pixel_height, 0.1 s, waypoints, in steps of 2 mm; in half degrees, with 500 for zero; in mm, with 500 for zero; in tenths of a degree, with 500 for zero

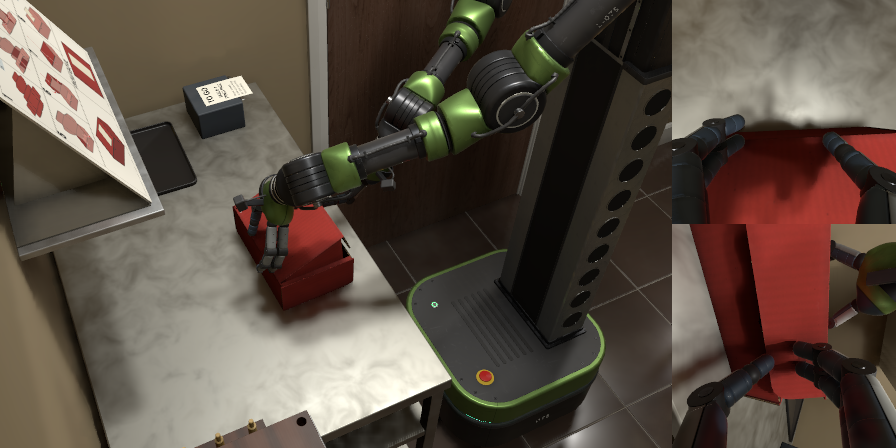R -26 1059 1051, -83 35 -43, -31 -94 -16, 19, tips 0 -19 145, 12 17 146, -12 18 146. L -146 1060 917, -33 93 -14, -34 2 94, 80, tips 0 49 146, 12 -48 146, -12 -48 147. Base. Camera 2013, 0 74 68, 100 0 0

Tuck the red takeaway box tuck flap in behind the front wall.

R316193484513501473503t500500500i500504502m500502500 L263250470497502497499t500501500i500500500m500504499 B500500500
